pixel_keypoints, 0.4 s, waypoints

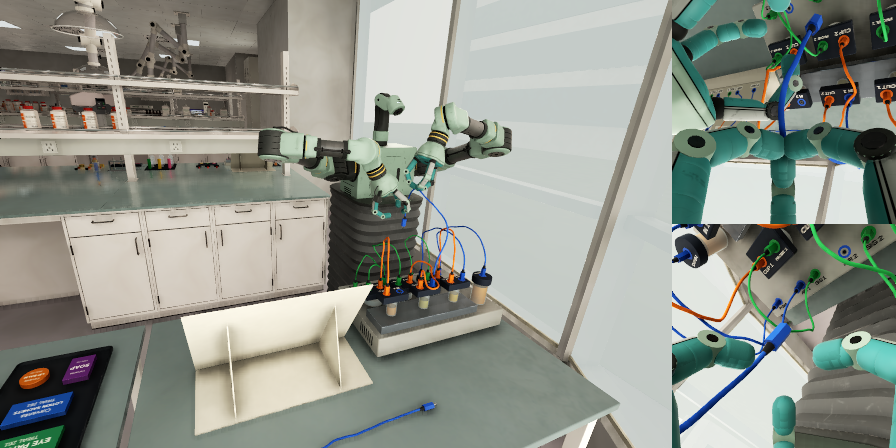R 206 -40 1098, 49 76 43, -57 -9 82, 45, tips 0 -31 133, 27 15 133, -27 15 133. L 249 -107 1019, -38 92 7, 74 26 62, 0, tips 0 8 133, 6 -4 133, -6 -4 133. Base. Camera 658, 4 -94 -33

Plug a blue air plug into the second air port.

R554453510576497514559493518t500500499i500500500m499501500 L594393500581450504576445495t500483486i478513477m521513477 B500500500
